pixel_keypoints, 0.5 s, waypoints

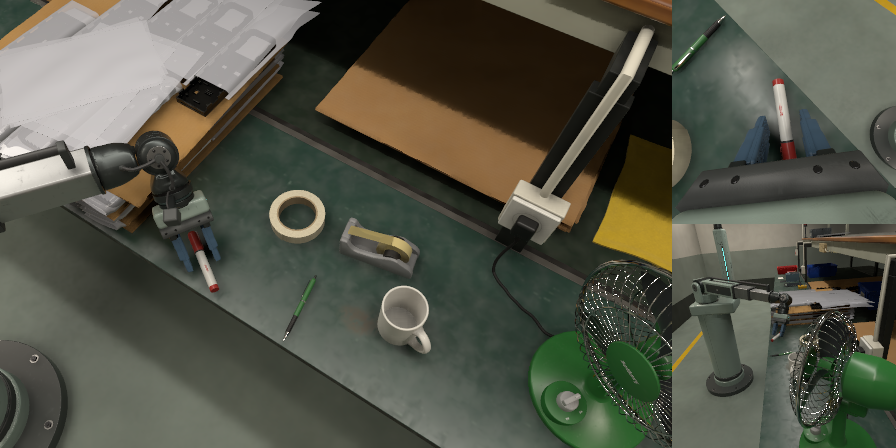R -257 65 978, 23 86 46, -90 37 -24, 44. Camera 909, 3 -50 -87

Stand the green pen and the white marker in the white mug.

R342467500370546495361552505
